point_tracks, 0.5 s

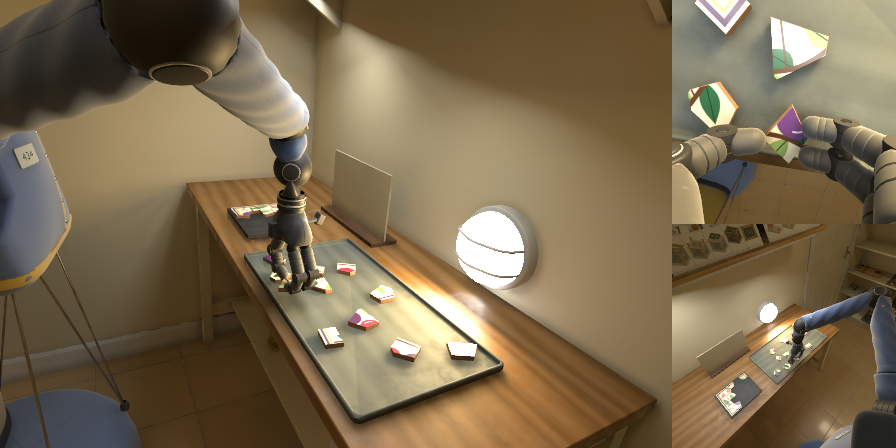R -105 132 948, -7 92 37, 57 35 -75, 30, tips 0 -28 158, 15 25 160, -15 25 160. Base. Camera 519, 7 -93 -37
0: (289.6, 232.8, 0.903)
1: (282.6, 277.3, 0.967)
2: (293.5, 287.5, 0.929)
3: (0.000, -0.028, 0.158)
4: (0.015, 0.025, 0.160)
5: (-0.015, 0.025, 0.160)
base: (0.000, 0.000, 0.000)

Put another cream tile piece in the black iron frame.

0: (278.5, 203.7, 1.005)
1: (278.4, 246.7, 1.066)
2: (276.6, 252.9, 1.033)
3: (0.000, -0.023, 0.157)
4: (0.015, 0.021, 0.159)
5: (-0.015, 0.020, 0.158)
